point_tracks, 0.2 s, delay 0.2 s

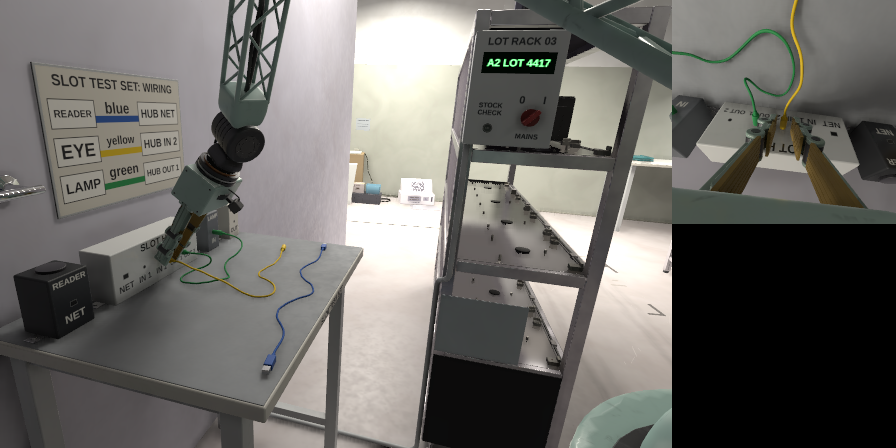R -394 65 914, -57 73 37, -26 27 -93, 29. Base. Camera 418, 4 -96 -29
0: (191.2, 213.1, 0.870)
1: (176.1, 247.1, 0.937)
2: (162.5, 254.0, 0.892)
base: (0.000, 0.000, 0.000)

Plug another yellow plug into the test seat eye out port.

0: (192.7, 211.8, 0.869)
1: (177.5, 245.7, 0.937)
2: (163.6, 252.5, 0.891)
